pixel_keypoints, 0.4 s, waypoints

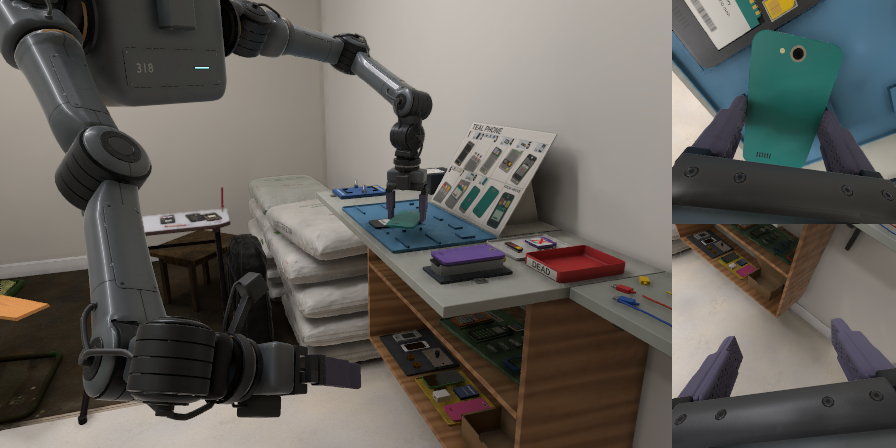R -23 190 602, 61 31 73, 79 -25 -55, 94. L 187 -23 1300, 3 96 29, 92 8 -39, 75. Base. Camera 412, -3 -96 -28

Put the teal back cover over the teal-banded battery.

R408716499 L565418536576488522555478547 B500500500
